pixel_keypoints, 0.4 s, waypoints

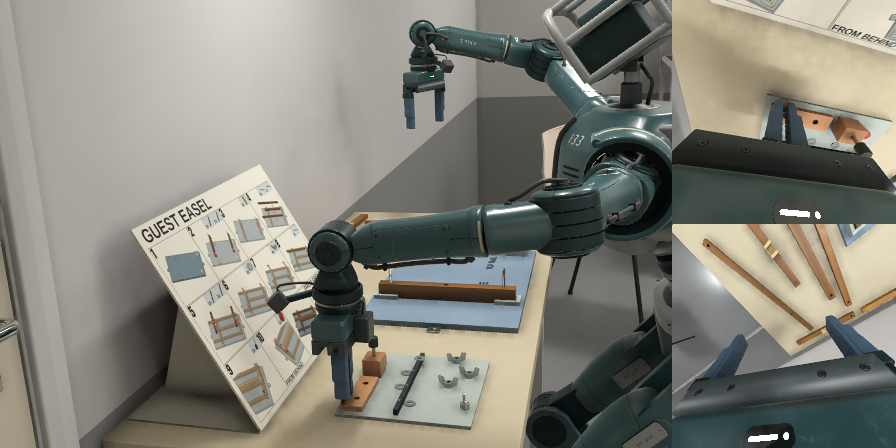R 219 -255 1962, 7 96 26, -66 24 -71, 110. L 11 231 1126, 6 97 25, 30 -26 92, 6. Base. Camera 1323, -6 -96 -26

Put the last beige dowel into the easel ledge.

L501573491508690489504699494 B500500500
